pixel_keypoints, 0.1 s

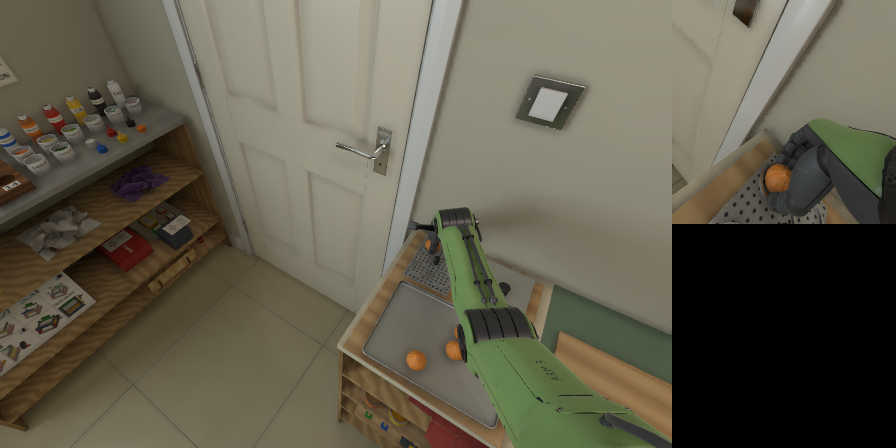R 271 54 908, 0 67 74, 32 -70 64, 36, tips 15 21 124, 24 72 125, 7 72 125, -10 41 61. Base. Camera 741, 0 -67 -74

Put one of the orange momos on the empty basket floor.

R606483500594541497597514503t500498500i500502500m500503500r500500500 B500500500
